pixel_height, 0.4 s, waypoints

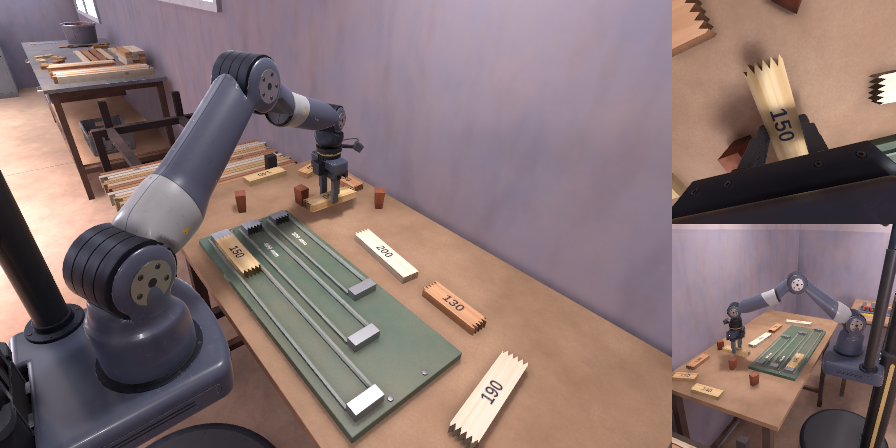R -7 529 967, 1 100 1, 59 0 -81, 44. Base. Camera 590, 1 54 84, 100 -2 0

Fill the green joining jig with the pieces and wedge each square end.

R318198094500538500490 B500500500
